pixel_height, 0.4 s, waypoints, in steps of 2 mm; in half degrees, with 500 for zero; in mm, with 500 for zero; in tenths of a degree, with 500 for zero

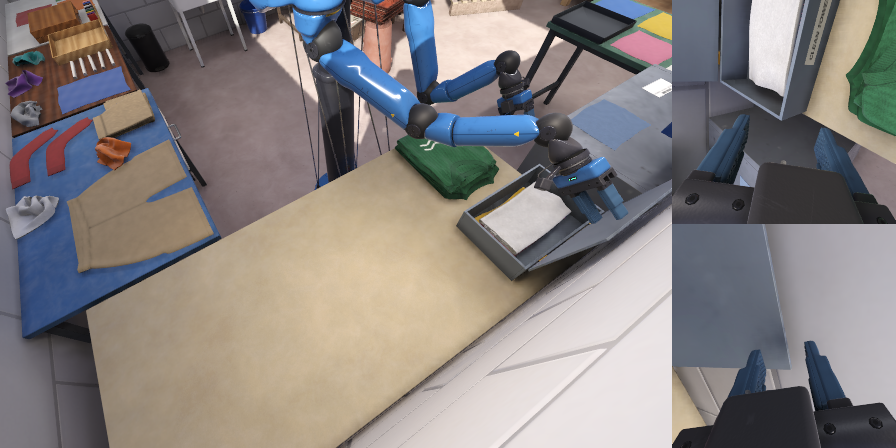R 570 599 369, 50 44 -75, 24 -90 -37, 43. L 600 764 830, 36 76 -55, -42 65 63, 71. Base. Camera 1792, -5 85 52, 100 6 0

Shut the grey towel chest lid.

R608215598500500500500 L519128514 B500500500
